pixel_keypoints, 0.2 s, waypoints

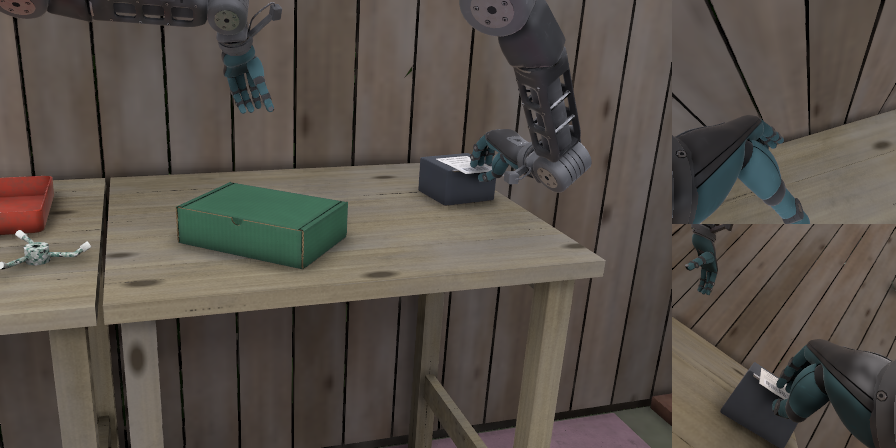R 284 -108 1434, -30 43 85, -25 -90 36, 17, tips 15 31 124, 21 62 126, 4 64 125, -12 63 121. L -149 -239 1465, 34 89 30, 35 18 -92, 96, tips 15 12 123, 21 -106 124, 4 -106 125, -12 -107 122. Base. Camera 458, 3 -94 -34

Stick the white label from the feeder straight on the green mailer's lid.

R673368500644427501640406499t500504500i500494500m500496500r500495500 L403236500t500500500i500500500m500501501r500501500 B500500500
